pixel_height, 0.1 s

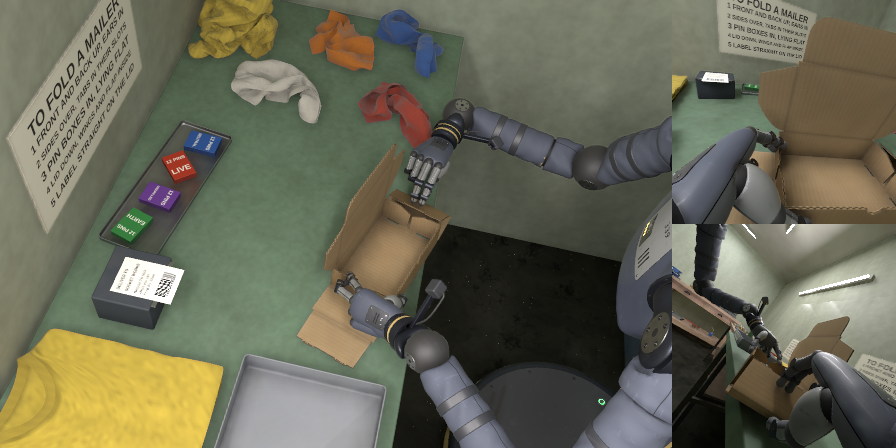R 271 1202 974, -33 69 -64, -35 -72 -60, 39, tips 15 19 124, 24 73 125, 6 73 125, -10 40 66, -22 39 60. L 162 1194 738, 13 66 74, 95 11 -27, 94, tips 17 8 123, 25 -99 126, 6 -105 125, -10 -40 66, -21 -39 60. Base. Camera 1246, 6 80 60, 100 -7 0

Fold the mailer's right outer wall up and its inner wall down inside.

R419196059500500499481t501508499i500498500m500498500r500500497l501500497 L374291043498501496484t502499500i484509500m509505501l500500500 B500500500
